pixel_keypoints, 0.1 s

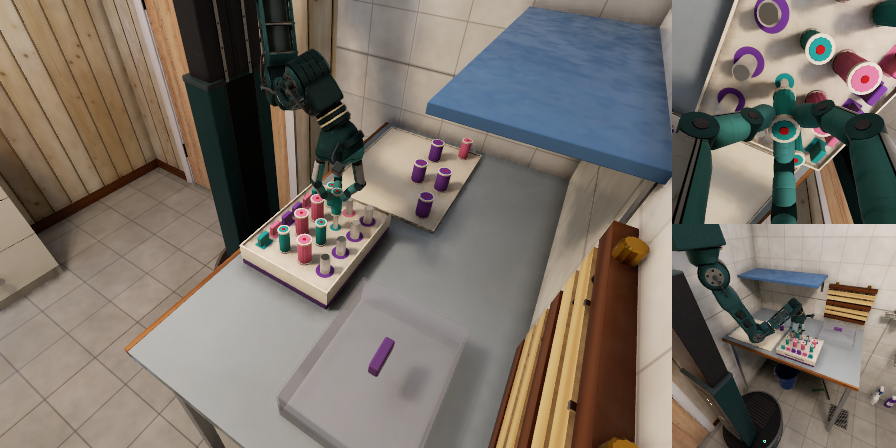R 3 -66 769, -3 74 68, -85 -38 37, 16, tips 0 -16 151, 14 8 151, -14 8 151. Base. Camera 1468, 4 -73 -68

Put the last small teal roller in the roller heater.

R503387514505462516496457509t500521488i473484481m527484481 B500500500
